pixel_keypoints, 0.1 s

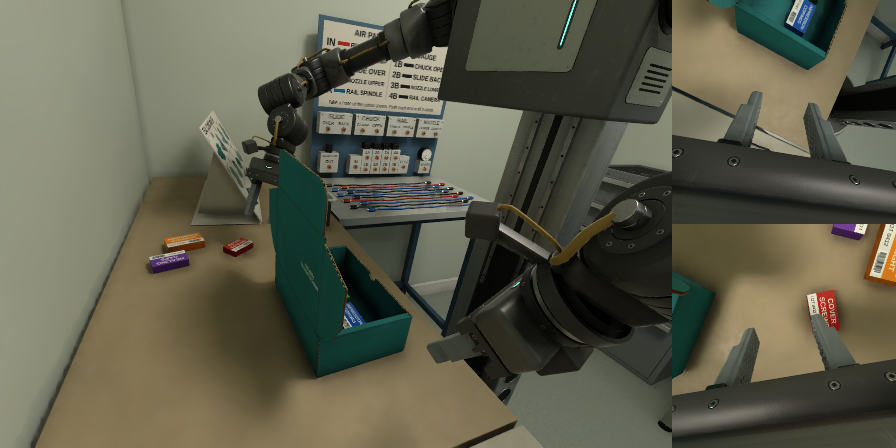R -172 -21 712, -31 95 4, -88 -30 36, 56. L 131 124 337, -32 51 80, 80 -30 51, 45. Base. Camera 394, 10 -91 -41

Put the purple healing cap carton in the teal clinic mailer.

R413412469405496461383479476 L715619498 B500500500
